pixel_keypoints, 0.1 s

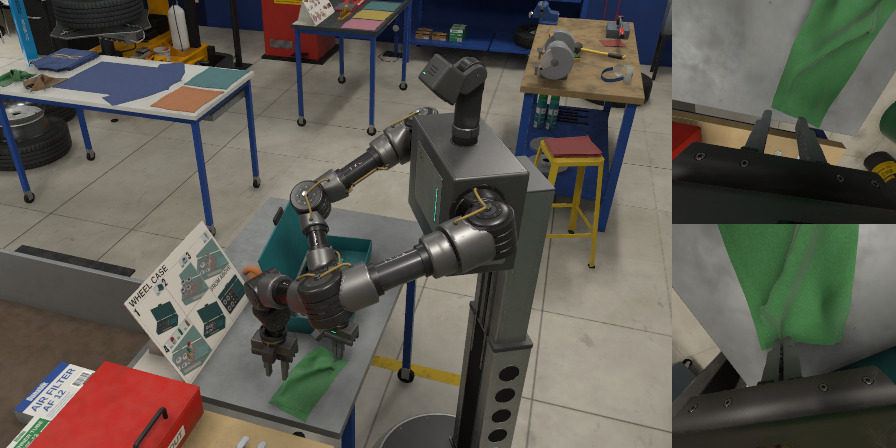R 7 377 1836, 2 84 54, -88 -25 41, 2. L -154 390 1664, 2 84 54, 94 16 -28, 34. Base. Camera 2168, -2 -84 -54

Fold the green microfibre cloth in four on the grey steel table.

R501646500508696498496690501 L437669500450724500431716500 B500500500
